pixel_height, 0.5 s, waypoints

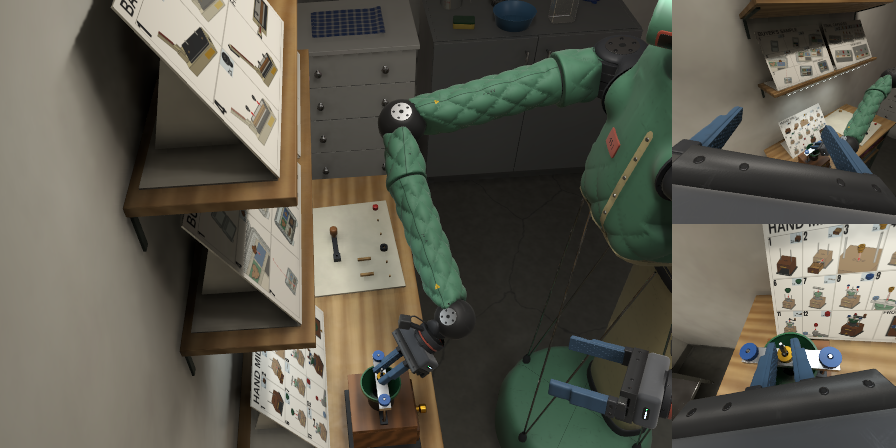R 36 1283 775, -76 58 -27, -34 0 94, 20. L 284 812 496, -87 16 47, 49 35 80, 110. Base. Camera 1495, -4 72 70, 100 5 0

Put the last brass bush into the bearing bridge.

R381375205500500500480 L568365683500500500500 B500500500
